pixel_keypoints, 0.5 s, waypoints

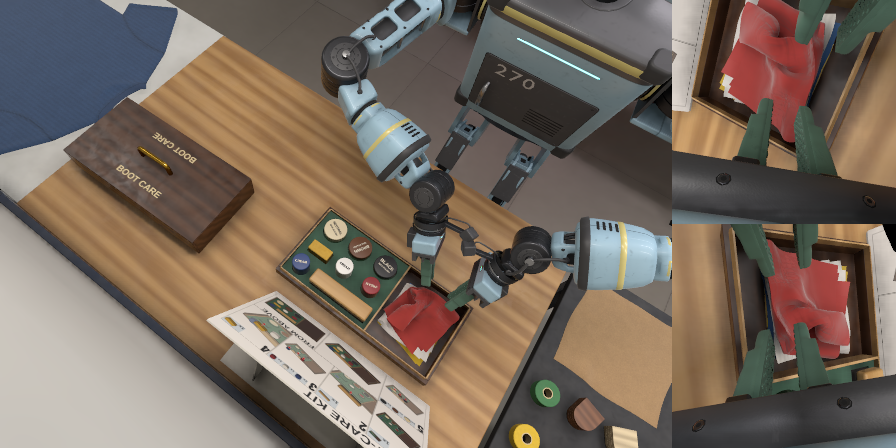R 203 117 931, 6 87 48, -41 46 -79, 19. L 255 167 916, -53 57 63, 41 -47 78, 21. Base. Camera 969, 6 -42 -91

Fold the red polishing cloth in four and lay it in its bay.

R597493462599553475593571472 L665561457625587473619609471 B500500500
